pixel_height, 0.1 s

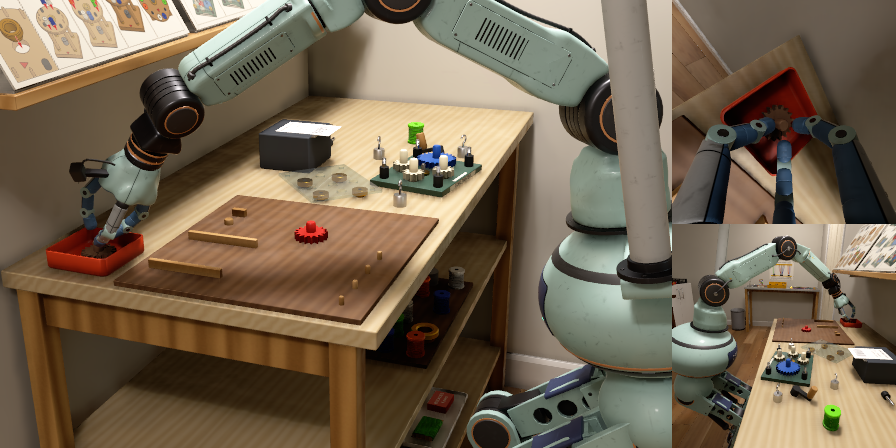R -362 503 1298, -52 83 21, -7 -29 96, 24, tips 0 -20 146, 17 10 146, -17 10 146. Base. Camera 554, 0 36 93, 100 1 0

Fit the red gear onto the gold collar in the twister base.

R113217072500500499508t500497500i503502500m496502500 B500500500
